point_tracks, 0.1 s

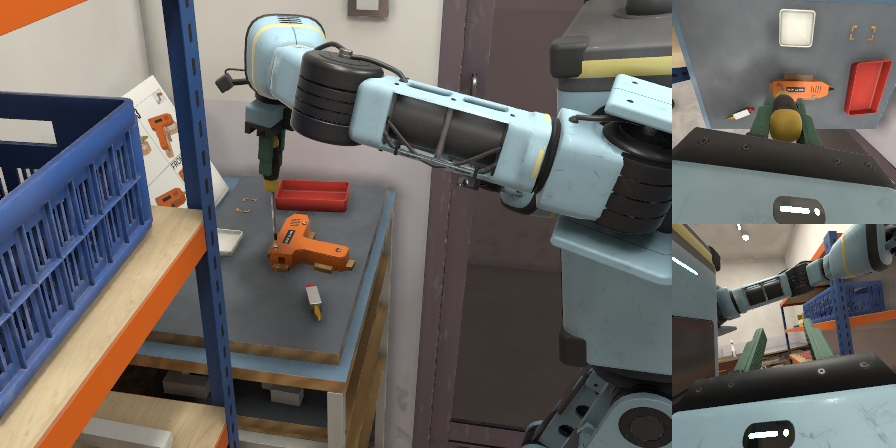R 193 -108 1077, -43 -4 -90, -87 -27 42, 52. L -112 -104 1177, -10 84 54, 38 -47 80, 29. Base. Camera 1571, 0 -87 -49
0: (476.6, 163.1, 1.185)
1: (480.2, 159.1, 1.061)
2: (437.0, 148.7, 1.092)
10: (273.5, 96.9, 1.113)
11: (276.3, 156.8, 1.197)
12: (263.2, 168.1, 1.158)
base: (0.000, 0.000, 0.000)

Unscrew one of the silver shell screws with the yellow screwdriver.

0: (476.6, 163.2, 1.185)
1: (480.1, 159.1, 1.061)
2: (436.9, 148.7, 1.092)
10: (270.6, 96.5, 1.108)
11: (275.0, 159.5, 1.182)
12: (265.5, 162.8, 1.171)
